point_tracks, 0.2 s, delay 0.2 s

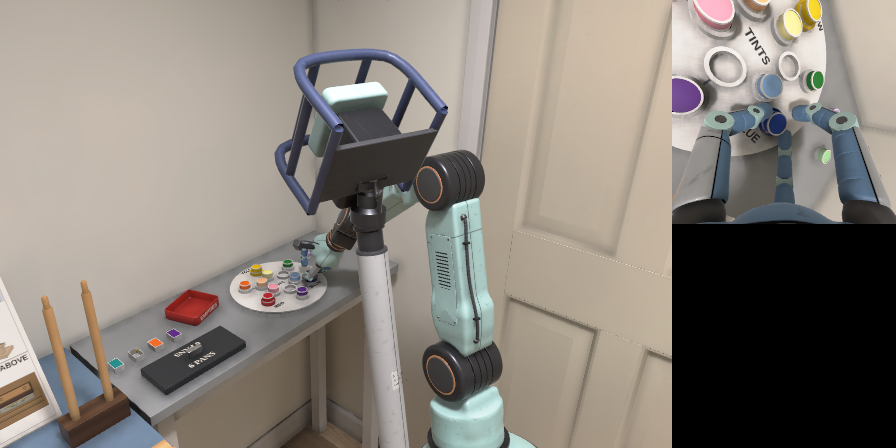R -72 122 1512, -47 50 72, 31 -67 67, 29, tips 0 -24 147, 17 10 145, -21 13 147. Base. Camera 787, 0 -91 -42
0: (329.0, 247.1, 1.425)
1: (305.3, 274.7, 1.495)
2: (311.5, 261.4, 1.528)
3: (0.000, -0.024, 0.147)
4: (0.017, 0.010, 0.145)
5: (-0.021, 0.013, 0.147)
base: (0.000, 0.000, 0.000)

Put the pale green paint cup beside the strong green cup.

0: (329.9, 241.0, 1.422)
1: (303.7, 273.9, 1.480)
2: (314.5, 251.1, 1.537)
3: (0.000, -0.041, 0.147)
4: (0.035, 0.020, 0.146)
5: (-0.036, 0.021, 0.147)
